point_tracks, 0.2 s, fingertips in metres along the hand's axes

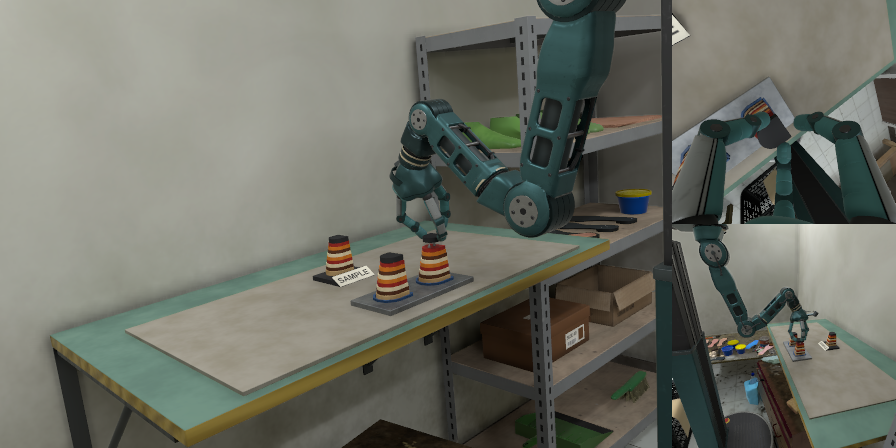R 202 10 1309, 39 83 41, 89 -21 -41, 36, tips 0 -28 153, 19 11 151, -25 14 153. Base. Camera 409, -11 -97 -20
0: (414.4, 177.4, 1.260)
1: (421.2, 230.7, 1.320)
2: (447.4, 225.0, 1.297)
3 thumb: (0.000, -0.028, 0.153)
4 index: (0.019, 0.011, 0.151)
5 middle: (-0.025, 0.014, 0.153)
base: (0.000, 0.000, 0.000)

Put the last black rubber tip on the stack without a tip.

0: (414.7, 179.2, 1.261)
1: (424.8, 232.0, 1.318)
2: (444.0, 227.8, 1.301)
3 thumb: (0.000, -0.024, 0.151)
5 middle: (-0.019, 0.013, 0.151)
